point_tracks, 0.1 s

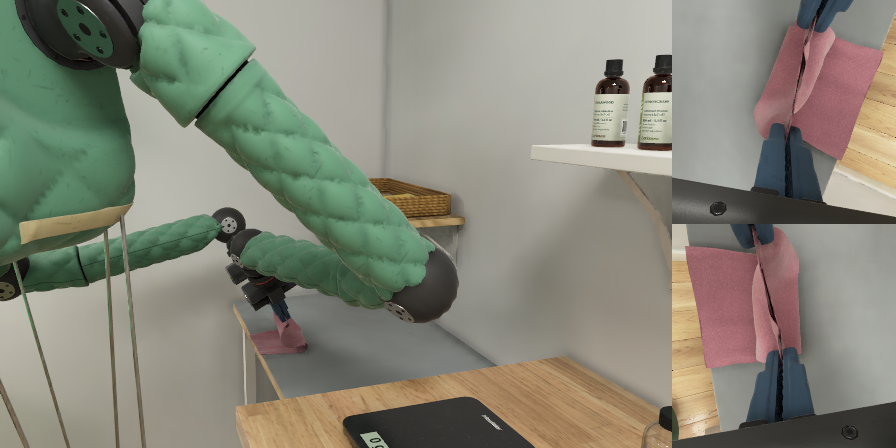R -123 213 1399, 28 76 58, 82 -51 27, 2. L -166 184 1489, 47 87 14, -83 49 -28, 2. Base. Camera 1360, 0 -98 -18
0: (264.4, 277.4, 1.330)
1: (278.5, 316.6, 1.396)
2: (286.5, 311.4, 1.402)
10: (244.3, 255.5, 1.472)
11: (264.2, 299.6, 1.485)
12: (271.9, 294.9, 1.492)
base: (0.000, 0.000, 0.000)

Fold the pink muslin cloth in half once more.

0: (273.0, 268.7, 1.334)
1: (285.4, 309.0, 1.399)
2: (292.7, 304.7, 1.404)
10: (254.0, 248.0, 1.478)
11: (271.7, 293.0, 1.489)
12: (279.6, 288.7, 1.495)
